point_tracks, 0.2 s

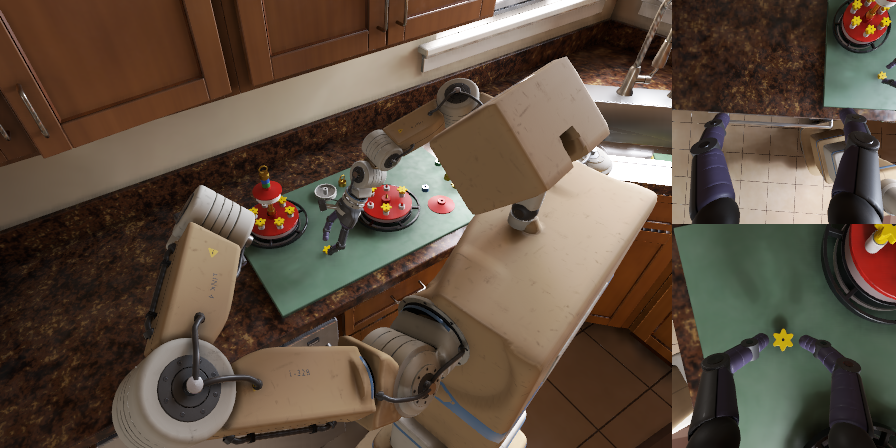R -19 52 1184, -41 72 56, -26 -68 69, 35, tips 0 -26 146, 0 26 147. L -238 102 798, -24 36 90, 81 -44 39, 126, tips 0 75 146, 0 -74 147. Base. Camera 917, -4 -71 -70
0: (346.7, 209.1, 1.117)
1: (330.5, 249.5, 1.165)
2: (325.4, 235.1, 1.203)
3: (0.000, -0.026, 0.146)
4: (0.000, 0.026, 0.147)
10: (201.7, 260.1, 0.690)
11: (240.0, 260.3, 0.826)
12: (165.3, 299.6, 0.769)
13: (0.000, 0.075, 0.146)
14: (0.000, -0.074, 0.147)
base: (0.000, 0.000, 0.000)

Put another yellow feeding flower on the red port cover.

0: (346.8, 209.9, 1.120)
1: (330.5, 250.3, 1.167)
2: (325.4, 235.8, 1.205)
4: (0.000, 0.027, 0.147)
10: (201.8, 260.0, 0.690)
11: (240.2, 260.2, 0.826)
12: (165.4, 299.4, 0.769)
base: (0.000, 0.000, -0.001)
